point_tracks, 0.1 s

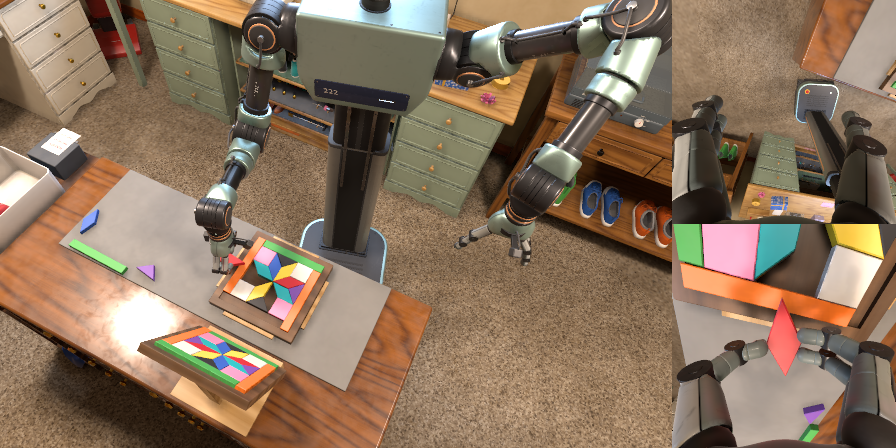R -302 101 1244, -5 53 84, -15 83 -54, 28, tips 0 -25 129, 12 21 131, -12 21 131. L 356 60 1004, -6 54 84, -98 -18 5, 126, tips 0 75 145, 12 -74 147, -12 -74 147. Base. Camera 2084, 6 -54 -84
0: (220.9, 237.3, 1.143)
1: (230.3, 251.5, 1.257)
2: (225.5, 266.4, 1.231)
3: (0.000, -0.025, 0.129)
4: (0.012, 0.021, 0.131)
5: (-0.012, 0.021, 0.131)
10: (512.2, 221.1, 0.903)
11: (459.4, 243.5, 1.008)
12: (523.6, 255.5, 1.000)
13: (0.000, 0.075, 0.145)
14: (0.012, -0.074, 0.147)
15: (-0.012, -0.074, 0.147)
base: (0.000, 0.000, 0.000)

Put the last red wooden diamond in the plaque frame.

0: (240.2, 249.1, 1.131)
1: (246.8, 264.6, 1.242)
2: (244.4, 275.3, 1.224)
3: (0.000, -0.022, 0.128)
4: (0.012, 0.019, 0.130)
5: (-0.012, 0.018, 0.130)
10: (512.4, 221.1, 0.903)
11: (459.6, 243.5, 1.008)
12: (523.7, 255.6, 1.000)
